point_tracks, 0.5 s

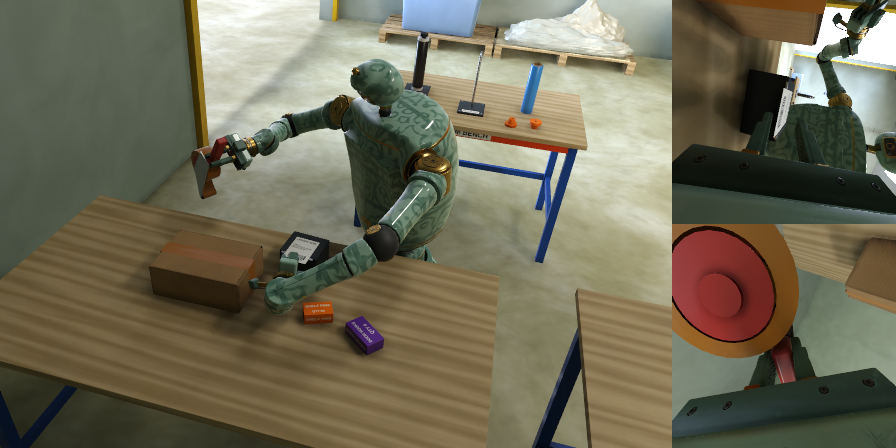R -396 -203 1885, -76 35 -55, 52 84 -18, 22. L -123 109 1702, 10 -36 93, 14 -92 -37, 33. Base. Camera 1149, 5 -82 -57
0: (242.4, 148.5, 1.951)
1: (207.3, 153.6, 1.889)
2: (213.6, 164.4, 1.882)
10: (284.7, 279.8, 1.591)
11: (293.0, 252.8, 1.692)
12: (290.9, 269.2, 1.712)
base: (0.000, 0.000, 0.000)

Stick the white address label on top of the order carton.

0: (242.5, 148.3, 1.951)
1: (209.0, 156.1, 1.887)
2: (212.1, 161.4, 1.883)
10: (286.4, 275.6, 1.618)
11: (294.4, 249.3, 1.720)
12: (292.4, 265.6, 1.740)
